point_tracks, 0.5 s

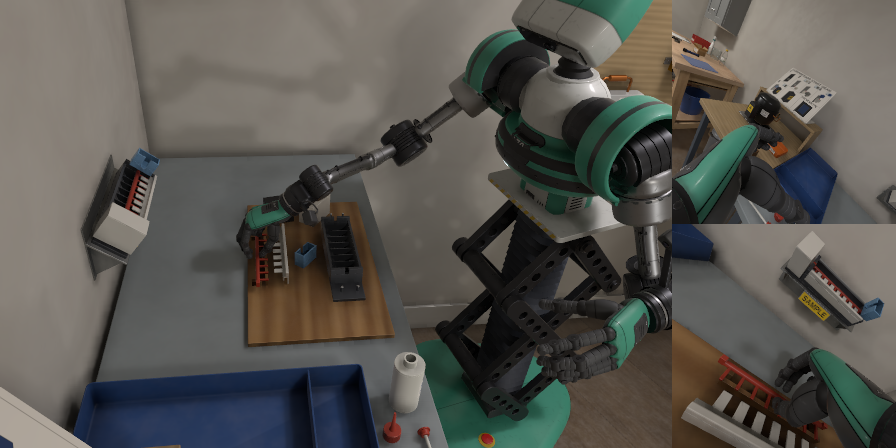R -185 65 1321, -22 81 55, -97 -10 -24, 13, tips 15 33 124, 24 61 125, 6 61 126, -10 41 66, -22 39 59. L 299 147 805, -92 7 38, 31 -44 84, 96, tips 15 12 123, 21 -106 124, 4 -106 125, -13 -107 122, -28 -104 102. Base. Camera 866, 5 -82 -58
0: (263.1, 208.5, 1.256)
1: (262.4, 251.7, 1.325)
2: (248.1, 250.3, 1.317)
3: (0.015, 0.033, 0.124)
4: (0.024, 0.061, 0.125)
5: (0.006, 0.061, 0.126)
6: (-0.010, 0.041, 0.066)
7: (-0.022, 0.039, 0.059)
10: (641.6, 326.7, 0.760)
11: (546.1, 303.7, 0.854)
12: (546.1, 352.5, 0.757)
13: (0.015, 0.012, 0.123)
14: (0.021, -0.106, 0.124)
15: (0.004, -0.106, 0.125)
16: (-0.013, -0.107, 0.122)
17: (-0.028, -0.104, 0.102)
base: (0.000, 0.000, 0.000)

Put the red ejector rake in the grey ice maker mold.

0: (262.0, 210.9, 1.259)
1: (260.3, 253.8, 1.328)
2: (248.1, 252.6, 1.321)
3: (0.015, 0.036, 0.124)
4: (0.024, 0.057, 0.125)
5: (0.006, 0.057, 0.126)
6: (-0.010, 0.040, 0.066)
7: (-0.021, 0.039, 0.060)
10: (641.6, 326.7, 0.760)
11: (546.2, 303.6, 0.854)
12: (546.1, 352.4, 0.757)
